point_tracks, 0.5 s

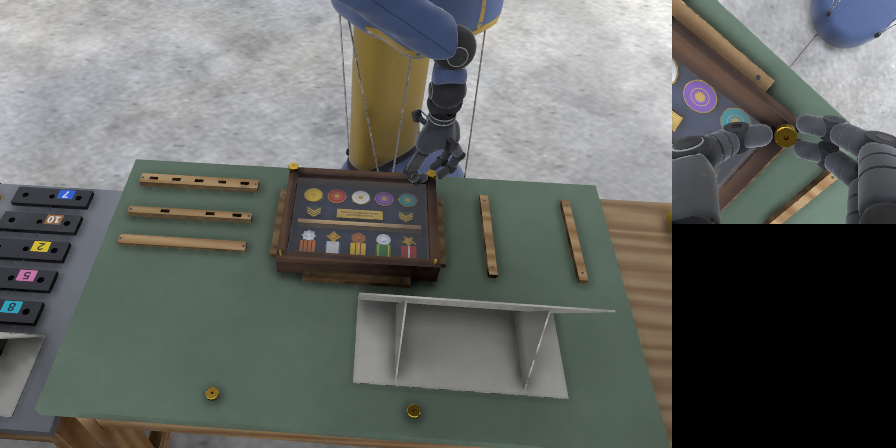R 230 -117 1429, -1 62 78, 84 -42 35, 24, tips 0 -24 159, 15 22 160, -15 22 160. Base. Camera 1094, 1 -63 -78
0: (436.2, 139.3, 1.335)
1: (422.0, 178.8, 1.421)
2: (436.0, 171.9, 1.436)
3: (0.000, -0.024, 0.159)
4: (0.015, 0.022, 0.160)
5: (-0.015, 0.022, 0.160)
base: (0.000, 0.000, 0.000)

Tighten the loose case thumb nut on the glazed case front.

0: (436.7, 139.6, 1.333)
1: (430.0, 182.2, 1.414)
2: (429.1, 169.1, 1.441)
5: (-0.015, 0.021, 0.159)
